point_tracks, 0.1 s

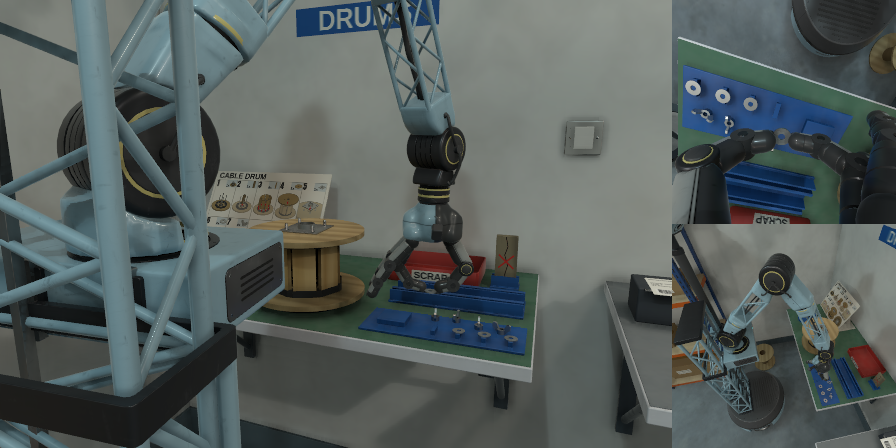R 183 131 965, -1 98 20, -99 -4 15, 14, tips 0 -22 158, 30 109 169, 0 15 159, -30 109 169. Base. Camera 1231, -1 -98 -20
0: (430.9, 229.8, 0.942)
1: (436.6, 289.9, 0.963)
2: (419.1, 288.8, 0.968)
3: (0.000, -0.022, 0.158)
4: (0.030, 0.109, 0.169)
5: (0.000, 0.015, 0.159)
6: (-0.030, 0.109, 0.169)
base: (0.000, 0.000, 0.000)

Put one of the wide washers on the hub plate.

0: (420.8, 196.9, 0.945)
1: (422.4, 257.4, 0.967)
2: (412.0, 256.9, 0.969)
3: (0.000, -0.020, 0.157)
4: (0.030, 0.110, 0.168)
5: (0.000, 0.011, 0.158)
6: (-0.030, 0.108, 0.169)
